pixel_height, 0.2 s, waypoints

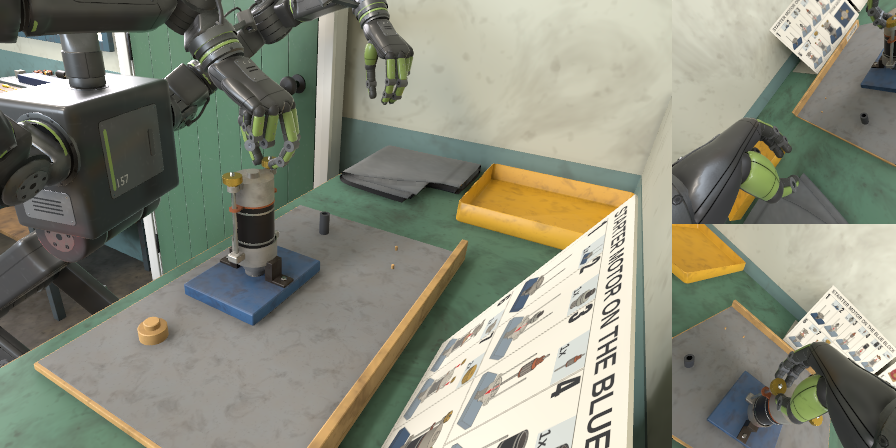R -86 222 632, 1 100 1, 91 0 -42, 14, tips 10 33 123, 24 65 125, 5 61 123, -10 43 56, -22 42 50. L 99 187 943, 0 100 1, -56 0 83, 33, tips 15 -23 125, 24 -70 125, 6 -71 125, -10 -40 66, -22 -39 59. Base. Camera 427, 2 46 89, 100 -5 0

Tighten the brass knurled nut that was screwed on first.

R267155206500527500486t510517494i498490497m501496498r500500500l500500500 L380093239500500500499t500500500i500500500m500500500r500499499l500500499 B500500500
